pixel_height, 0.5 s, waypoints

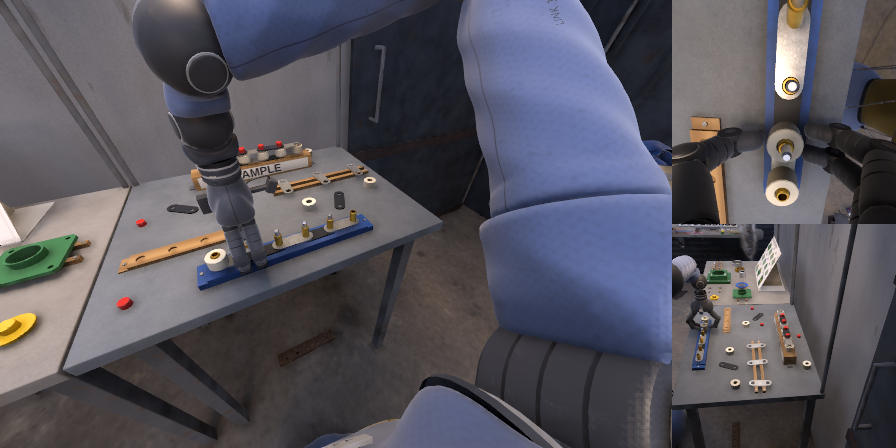R -184 354 330, 1 100 -1, 45 -1 -89, 44, tips 0 -34 158, 15 32 160, -15 32 160. Base. Camera 384, 0 64 77, 100 0 0

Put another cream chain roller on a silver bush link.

R241232076t500500500i500500500m500500500 B500500500
